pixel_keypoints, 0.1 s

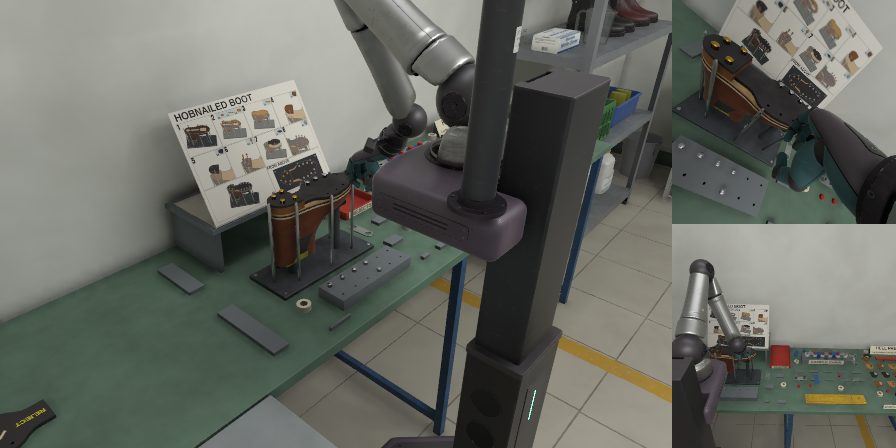R 68 -83 1394, -1 86 50, -73 -35 59, 9, tips 18 30 107, 18 64 108, 7 43 74, -10 40 66, -21 39 60. Base. Camera 846, 0 -87 -49

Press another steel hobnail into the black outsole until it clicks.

R534414505534482507529478503t499500500i500500500m500500500r500500499l500500500 B500500500
